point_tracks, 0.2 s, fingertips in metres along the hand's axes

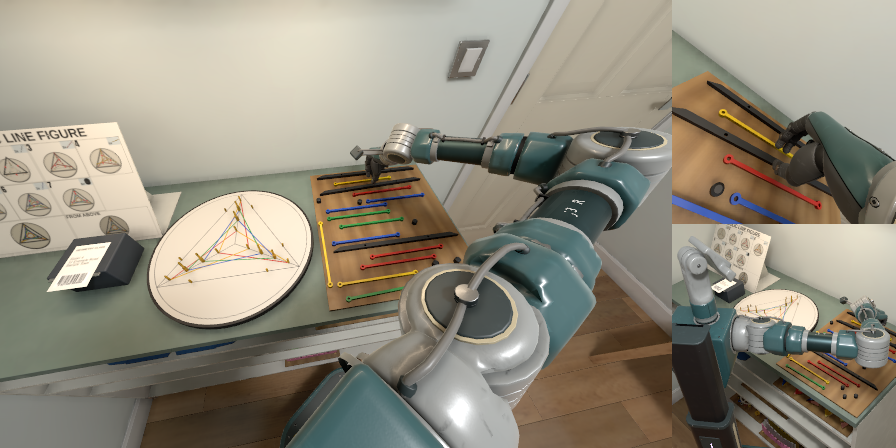R 118 -154 730, -1 57 82, -17 -81 56, 16, tips 15 31 124, 24 62 126, 7 63 125, -10 40 65, -21 39 59. Base. Head -45 51. Camera 527, 0 -63 -78
0: (377.3, 144.2, 0.631)
1: (372.8, 179.7, 0.720)
2: (369.9, 172.0, 0.740)
3 thumb: (0.015, 0.031, 0.124)
4 index: (0.024, 0.062, 0.126)
5 middle: (0.007, 0.063, 0.125)
6 ring: (-0.010, 0.040, 0.065)
7 little: (-0.021, 0.039, 0.059)
base: (0.000, 0.000, 0.000)
head: (-0.784, 0.892)

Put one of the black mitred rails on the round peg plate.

0: (377.2, 145.5, 0.635)
1: (372.8, 180.8, 0.723)
2: (369.7, 173.1, 0.743)
5 middle: (0.007, 0.062, 0.125)
6 ring: (-0.010, 0.040, 0.066)
7 little: (-0.021, 0.039, 0.060)
head: (-0.782, 0.891)
